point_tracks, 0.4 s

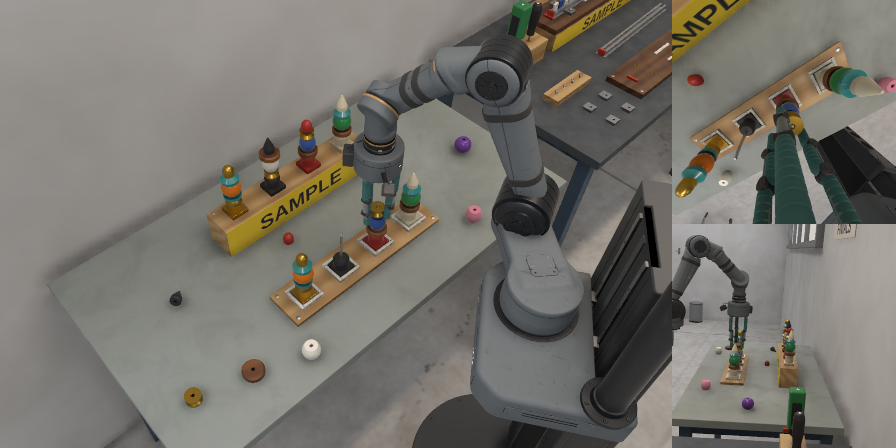R 85 -27 1392, 0 65 76, 60 -60 52, 40. Base. Camera 2027, 0 -65 -76
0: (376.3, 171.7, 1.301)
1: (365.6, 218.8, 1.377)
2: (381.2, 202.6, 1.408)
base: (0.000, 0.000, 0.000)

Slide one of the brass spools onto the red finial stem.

0: (376.1, 175.2, 1.309)
1: (366.0, 221.2, 1.386)
2: (380.3, 206.2, 1.414)
